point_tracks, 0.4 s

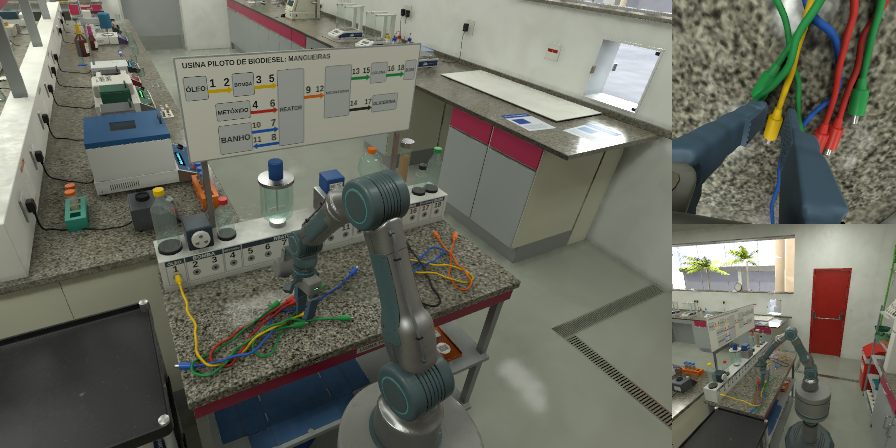R -103 264 1305, -8 87 49, -63 -42 65, 22. Base. Camera 962, 4 -83 -55
0: (302.8, 278.1, 1.246)
1: (305.3, 313.6, 1.291)
2: (297.3, 306.0, 1.318)
base: (0.000, 0.000, 0.000)

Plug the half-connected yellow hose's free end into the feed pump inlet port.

0: (302.9, 275.5, 1.236)
1: (305.6, 311.2, 1.282)
2: (296.9, 302.6, 1.312)
